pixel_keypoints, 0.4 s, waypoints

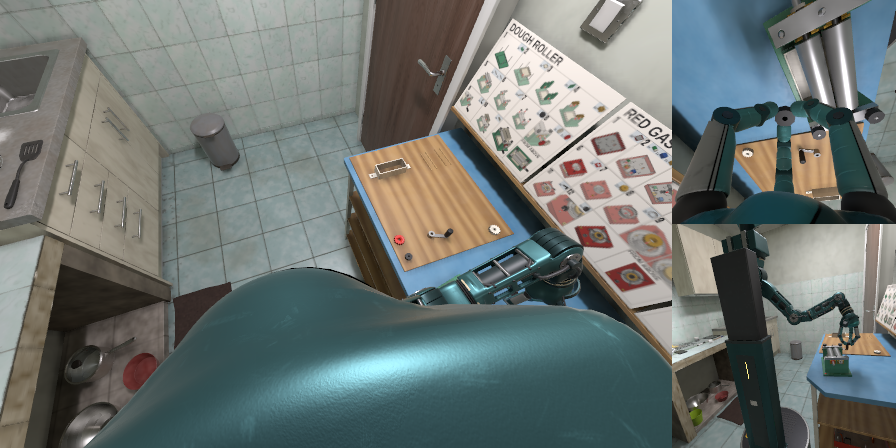R 472 184 653, 0 47 88, -90 -38 20, 18, tips 0 -17 151, 15 9 151, -16 9 151. Base. Camera 812, 0 -48 -88

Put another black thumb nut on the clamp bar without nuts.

R709583502680603504670598499t500510495i486491492m514492493 B484500501
